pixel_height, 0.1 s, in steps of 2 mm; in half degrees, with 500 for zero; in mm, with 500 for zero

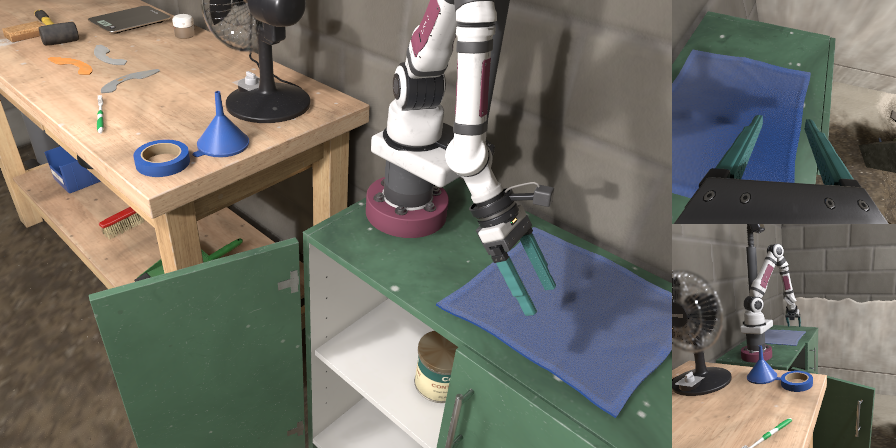R 323 644 676, 49 78 -39, -63 0 -78, 62. Camera 1540, 1 60 80, 100 -1 0

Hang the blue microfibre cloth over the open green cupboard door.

R538311429500500500490
